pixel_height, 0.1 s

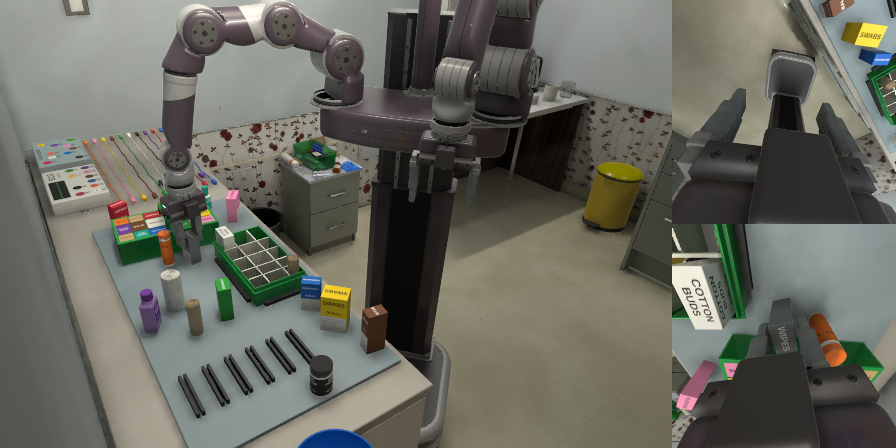R -351 644 1019, 0 100 0, -71 0 -70, 36. L 207 419 824, 0 100 0, -96 0 28, 94. Base. Camera 718, 1 50 86, 100 -2 0

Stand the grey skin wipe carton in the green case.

R188237075500500500496 L439197299500500500500 B500500500
